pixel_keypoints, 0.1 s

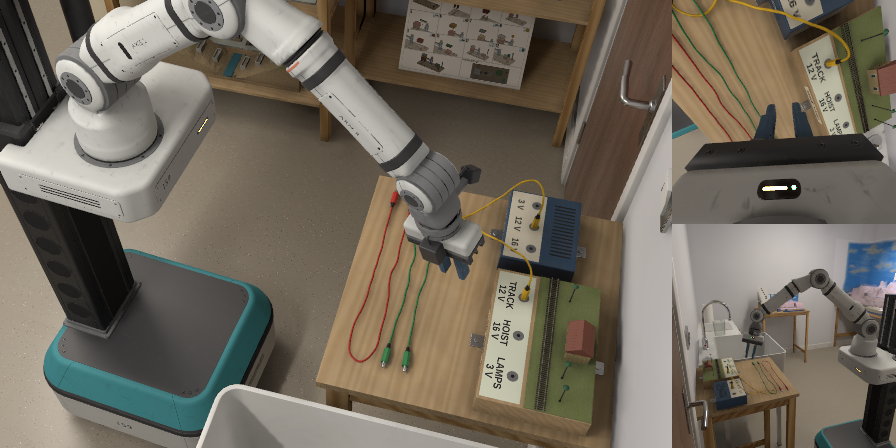R 190 70 1295, 28 58 77, 79 31 -52, 23. Base. Camera 1175, 0 -62 -79

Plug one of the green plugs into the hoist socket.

R596505495587578487612589490 B500500500
